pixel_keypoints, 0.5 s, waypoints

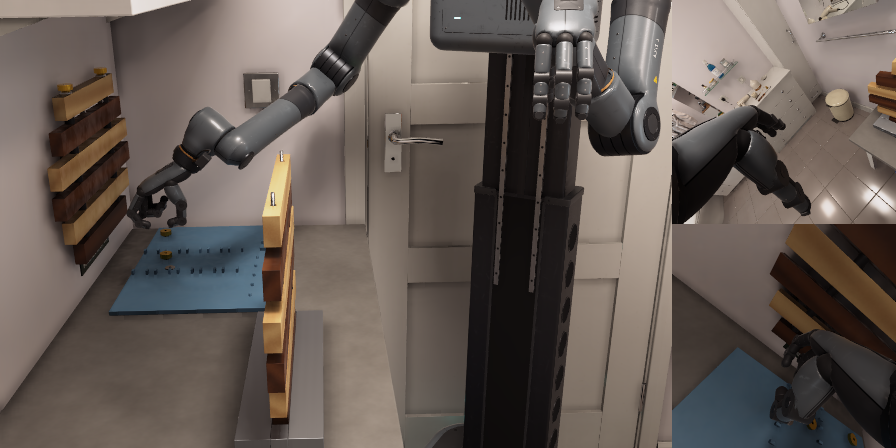R -351 7 1467, -1 95 30, -100 1 -7, 17, tips 18 23 107, 26 70 109, 6 44 75, -13 40 67. L 265 -154 919, 2 94 33, 23 -33 92, 96, tips 17 13 122, 29 -106 123, 6 -107 125, -18 -107 121. Camera 627, -2 -94 -33

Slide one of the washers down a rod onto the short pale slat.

R328464585342543586322543586t500500500i500500500m500500499r500500500 L718165500
